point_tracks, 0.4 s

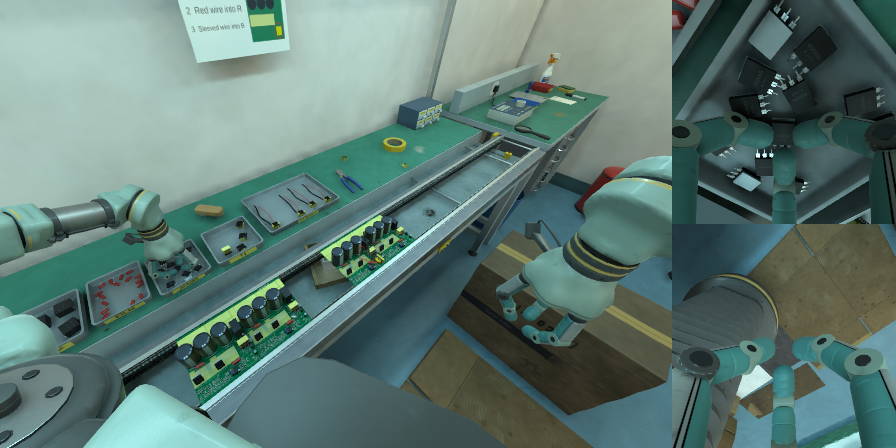R 305 153 409, -1 72 69, 87 34 -35, 17, tips 0 -17 146, 14 8 146, -14 8 146. L -443 130 725, -1 73 69, -41 -63 66, 15, tips 0 16 133, 15 -9 133, -11 -6 132. Base. Head 22 42. Camera 671, 1 -72 -69
0: (572.8, 275.2, 0.326)
1: (511.0, 312.7, 0.416)
2: (537.1, 323.6, 0.403)
3: (0.000, -0.017, 0.146)
4: (0.014, 0.008, 0.146)
5: (-0.014, 0.008, 0.146)
10: (160.5, 239.8, 0.643)
11: (179.9, 263.9, 0.737)
12: (180.1, 272.9, 0.714)
13: (0.000, 0.016, 0.133)
14: (0.015, -0.009, 0.133)
15: (-0.011, -0.006, 0.132)
base: (0.000, 0.000, 0.000)
head: (0.385, 0.734)

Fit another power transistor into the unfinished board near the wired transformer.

0: (578.9, 268.2, 0.319)
1: (507.7, 305.0, 0.410)
2: (532.8, 316.5, 0.399)
4: (0.015, 0.008, 0.146)
10: (153.8, 230.3, 0.618)
11: (174.8, 258.3, 0.708)
12: (174.8, 263.5, 0.695)
13: (0.000, 0.012, 0.130)
14: (0.009, -0.005, 0.129)
15: (-0.007, -0.004, 0.129)
base: (0.000, 0.000, 0.001)
head: (0.384, 0.734)
